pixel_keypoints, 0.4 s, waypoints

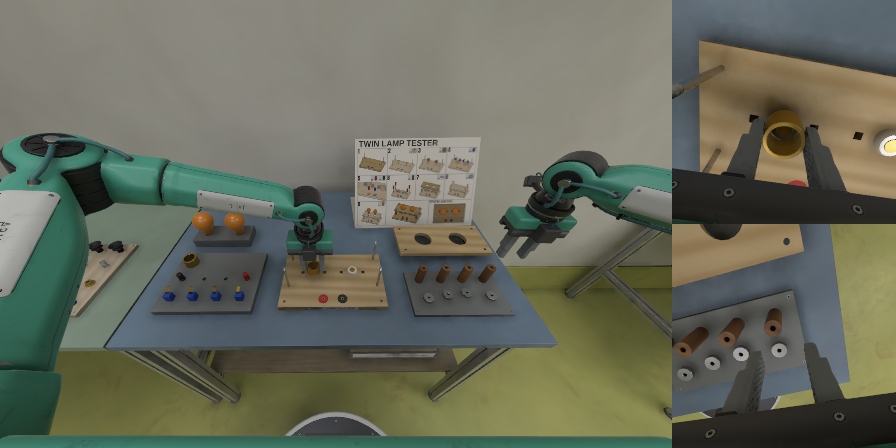R 423 67 538, 0 74 67, 100 4 -5, 38. L -64 117 623, 0 74 67, 100 0 0, 36. Base. Head 0 42. Camera 553, 0 -74 -67

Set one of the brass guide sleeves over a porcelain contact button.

R704483500 L473520511484564510468564510 B500500500 E499500
